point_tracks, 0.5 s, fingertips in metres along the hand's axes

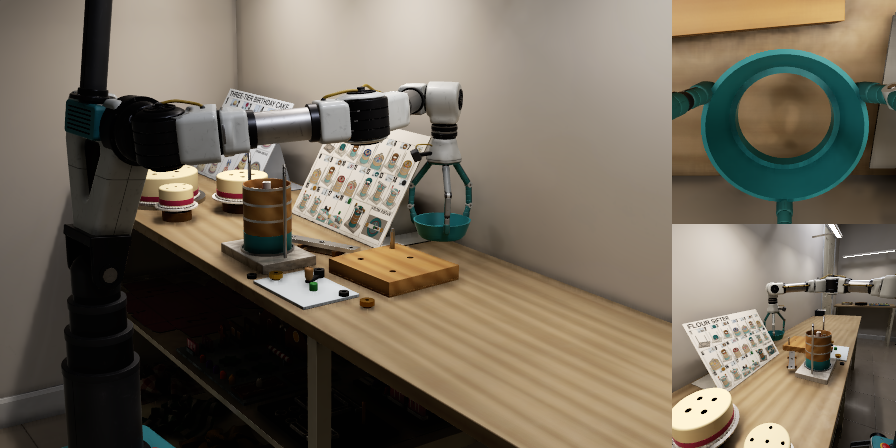R 249 -3 2248, 0 96 26, -4 -26 96, 122, tips 0 -67 199, 58 34 199, -58 34 199. Base. Camera 674, 0 -96 -26
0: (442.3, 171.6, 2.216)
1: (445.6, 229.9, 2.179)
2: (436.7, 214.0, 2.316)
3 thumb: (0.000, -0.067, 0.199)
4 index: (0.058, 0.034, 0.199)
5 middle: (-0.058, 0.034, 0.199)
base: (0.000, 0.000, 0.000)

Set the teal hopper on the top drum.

0: (391.6, 140.3, 2.189)
1: (393.4, 198.0, 2.159)
2: (388.1, 185.2, 2.282)
3 thumb: (0.000, -0.051, 0.199)
4 index: (0.035, 0.020, 0.199)
5 middle: (-0.036, 0.020, 0.199)
